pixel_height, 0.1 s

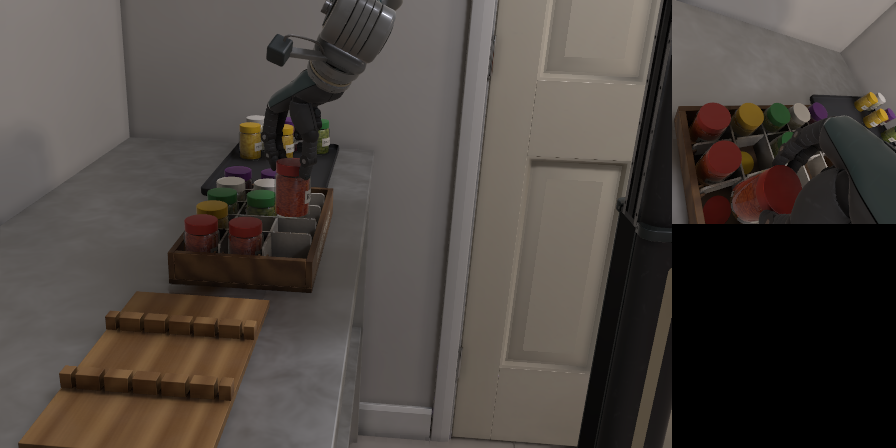R -52 277 951, -1 100 0, -65 -1 76, 39, tips 15 18 124, 24 72 125, 6 73 126, -10 43 56, -22 42 51. Base. Camera 446, 1 36 93, 100 -3 0

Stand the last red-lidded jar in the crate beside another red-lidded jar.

R289166170500500500485t501515497i500494499m500492498r500501500l500500500 B500500500
